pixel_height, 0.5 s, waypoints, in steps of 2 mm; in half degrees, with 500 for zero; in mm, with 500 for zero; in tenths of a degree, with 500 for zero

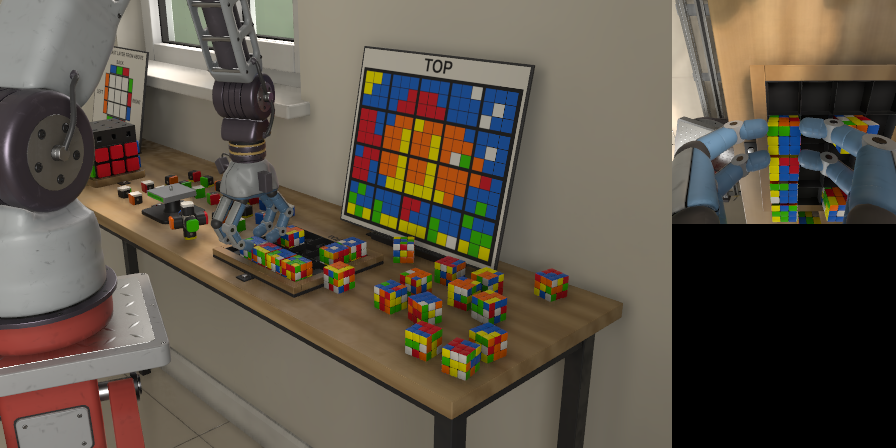R -149 469 1199, 0 100 0, 74 0 67, 29, tips 18 -22 130, 18 23 130, -18 22 130, -18 -22 131. Base. Camera 1286, -1 34 94, 100 2 0

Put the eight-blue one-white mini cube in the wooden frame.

R253243408500500500506t500497500i500502500m500503500r500497500
